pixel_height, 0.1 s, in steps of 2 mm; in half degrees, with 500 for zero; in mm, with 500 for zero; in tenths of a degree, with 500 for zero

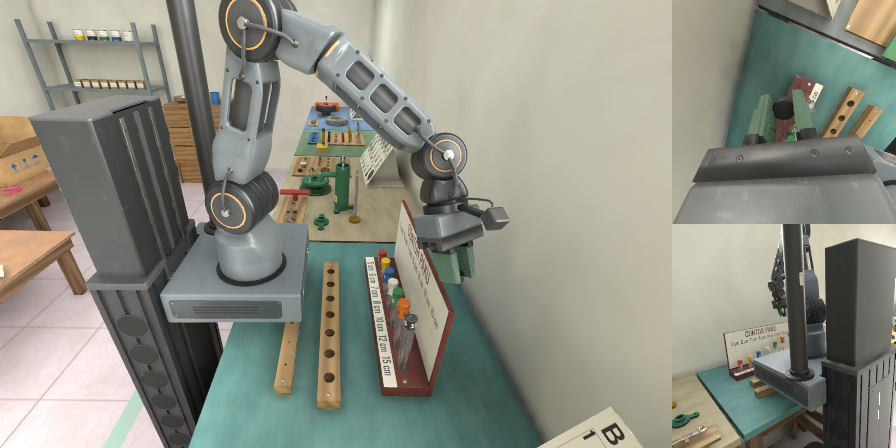R 206 323 413, 22 90 -38, -86 0 -51, 23. Base. Camera 1388, 1 50 87, 100 -2 0

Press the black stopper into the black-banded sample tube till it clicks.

R450270533500482500477
